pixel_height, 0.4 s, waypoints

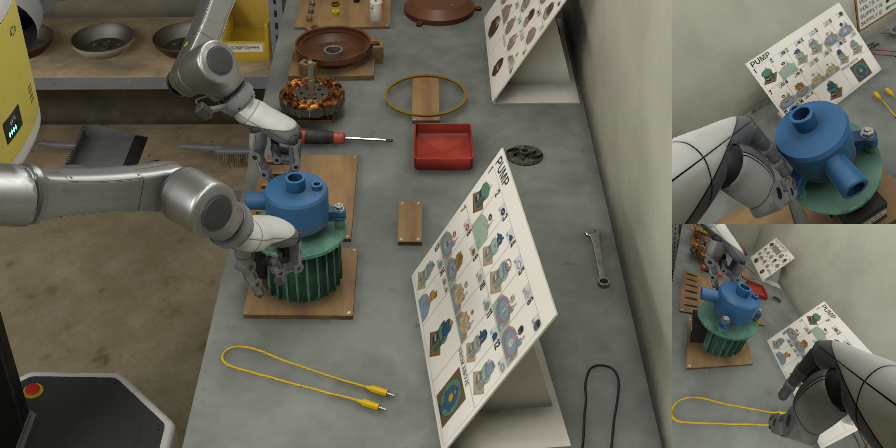R -140 1020 1252, 0 100 0, 75 0 66, 9, tips 16 32 134, 17 69 136, 7 47 81, -11 44 71. L -144 1073 1596, -1 99 -11, -99 1 10, 1, tips 17 -39 134, 17 -64 134, 7 -47 71, -11 -45 63. Base. Camera 1246, -2 59 81, 100 4 0

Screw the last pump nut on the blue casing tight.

R268282225500500500499t500500500i500500500m500500500r500500499 L278180173499500500502t500502499i500499499m500500501r500500501 B500500500
